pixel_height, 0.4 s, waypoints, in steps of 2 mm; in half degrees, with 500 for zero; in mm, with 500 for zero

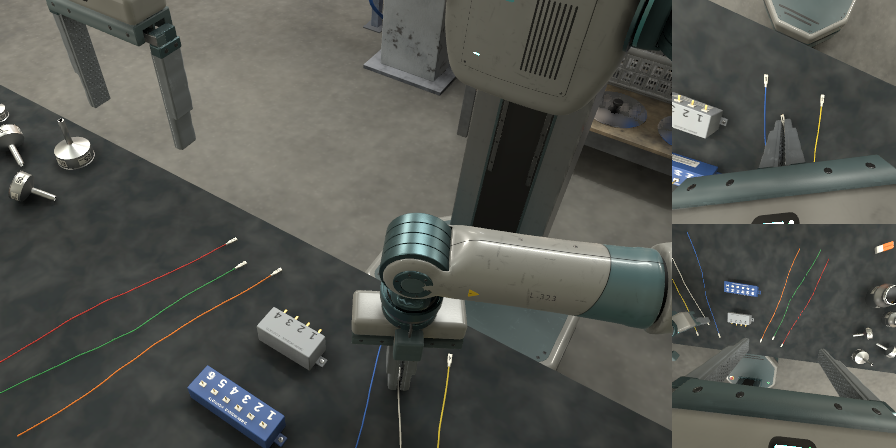R -226 419 557, 0 100 0, -83 0 55, 128. L 84 734 393, 0 100 0, 100 0 -6, 5. Camera 1566, 0 74 68, 100 0 0

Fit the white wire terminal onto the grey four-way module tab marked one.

R138113573500500500500 L396368424500471501495
